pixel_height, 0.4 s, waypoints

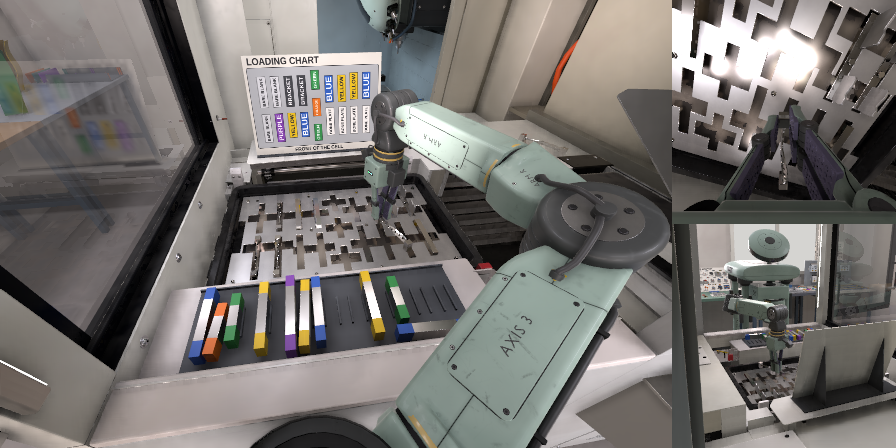R 110 420 531, -1 100 0, 87 0 49, 13. Base. Head -8 41. Camera 542, 0 66 75, 100 0 0

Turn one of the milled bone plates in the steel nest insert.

R380212103500541499487 B500500500 E503499
